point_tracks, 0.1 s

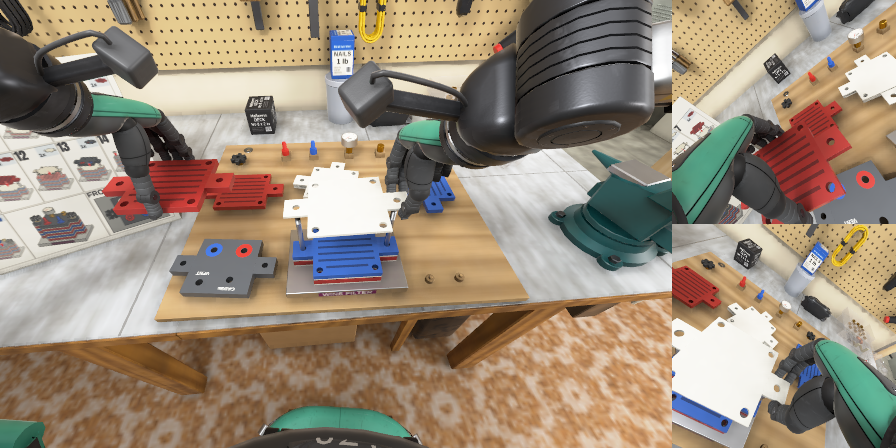R 88 -34 343, -6 64 76, -5 -77 64, 27, tips 15 26 124, 24 68 126, 6 68 125, -10 42 56, -22 42 51. L -230 -62 357, 2 66 75, 6 75 -66, 96, tips 15 12 123, 22 -103 125, 4 -103 125, -13 -103 121, -28 -96 107. Base. Head 3 44. Camera 392, 0 -66 -75
0: (432.3, 110.1, 0.252)
1: (404.9, 210.7, 0.328)
2: (397.3, 185.8, 0.358)
3: (0.015, 0.026, 0.124)
4: (0.024, 0.068, 0.126)
5: (0.006, 0.068, 0.125)
6: (-0.010, 0.042, 0.056)
7: (-0.022, 0.042, 0.051)
10: (111.7, 87.4, 0.266)
11: (153.1, 208.1, 0.319)
12: (183.5, 154.3, 0.395)
13: (0.015, 0.012, 0.123)
14: (0.022, -0.103, 0.125)
15: (0.004, -0.103, 0.125)
16: (-0.013, -0.103, 0.121)
17: (-0.028, -0.096, 0.107)
base: (0.000, 0.000, 0.000)
head: (0.054, 0.766)

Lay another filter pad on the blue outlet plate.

0: (435.1, 118.1, 0.259)
1: (402.6, 210.9, 0.339)
2: (397.5, 193.9, 0.360)
3: (0.016, 0.039, 0.121)
4: (0.023, 0.061, 0.124)
5: (0.006, 0.061, 0.123)
6: (-0.010, 0.042, 0.057)
7: (-0.021, 0.042, 0.051)
10: (111.7, 87.1, 0.266)
11: (154.7, 205.0, 0.322)
12: (182.4, 156.1, 0.391)
13: (0.015, -0.002, 0.126)
14: (0.022, -0.096, 0.127)
15: (0.004, -0.100, 0.126)
16: (-0.013, -0.101, 0.122)
17: (-0.028, -0.098, 0.105)
head: (0.053, 0.764)
